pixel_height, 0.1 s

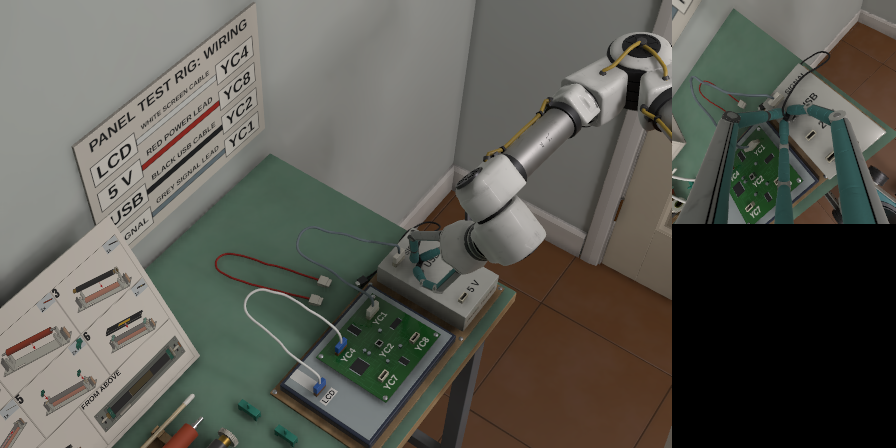R 144 1347 1015, -38 82 44, 79 53 -31, 8, tips 0 -5 199, 11 5 200, -13 7 200. Base. Camera 1437, 0 78 63, 100 0 0

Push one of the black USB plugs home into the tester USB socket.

R417260089501503499492t500500500i495498498m504499499
